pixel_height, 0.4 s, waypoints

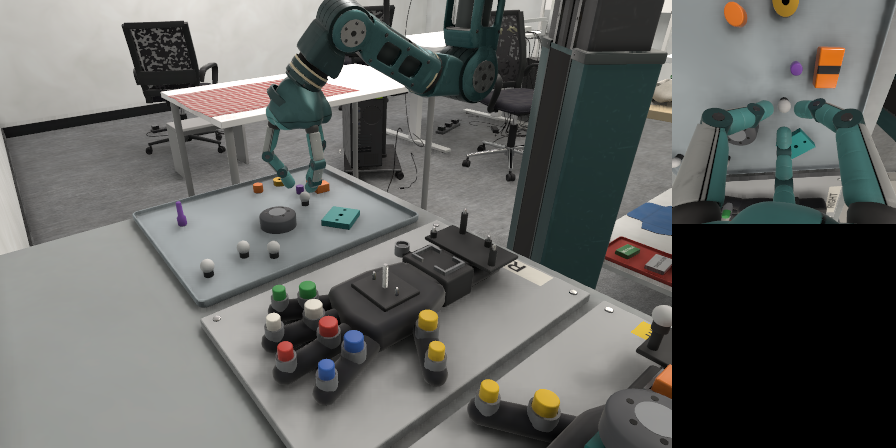R -60 280 688, 0 100 0, 100 0 1, 28, tips 0 -22 153, 19 11 152, -20 11 152. Base. Camera 332, -1 47 88, 100 3 0

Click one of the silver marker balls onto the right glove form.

R304192025500500500499i500501500m499500499 B500500500
